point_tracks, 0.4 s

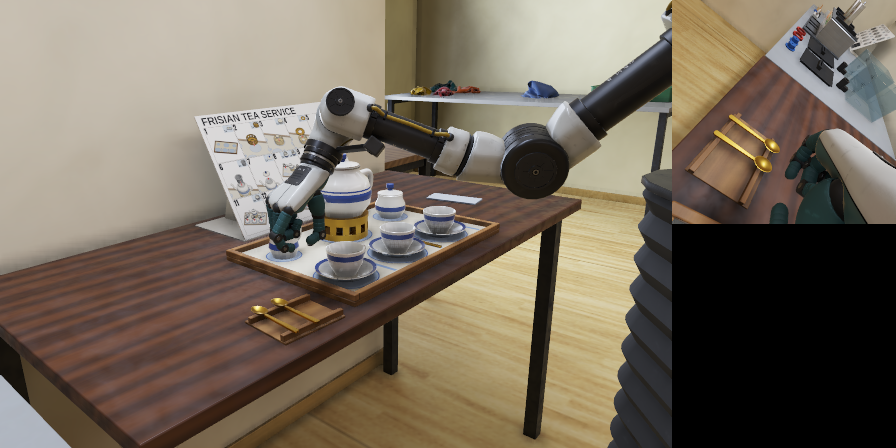R -58 43 906, 2 95 31, -71 23 -66, 15, tips 17 26 106, 17 68 107, 7 44 74, -10 40 66, -21 39 59. Base. Camera 396, -2 -95 -30
0: (296.2, 177.6, 0.870)
1: (307.2, 246.8, 0.918)
2: (291.1, 252.4, 0.895)
3: (0.017, 0.026, 0.106)
4: (0.017, 0.068, 0.107)
5: (0.007, 0.044, 0.074)
6: (-0.010, 0.040, 0.066)
7: (-0.021, 0.039, 0.059)
base: (0.000, 0.000, 0.000)

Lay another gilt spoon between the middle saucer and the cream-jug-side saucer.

0: (271.4, 193.1, 0.831)
1: (284.3, 265.0, 0.877)
2: (266.6, 271.1, 0.854)
5: (0.007, 0.044, 0.073)
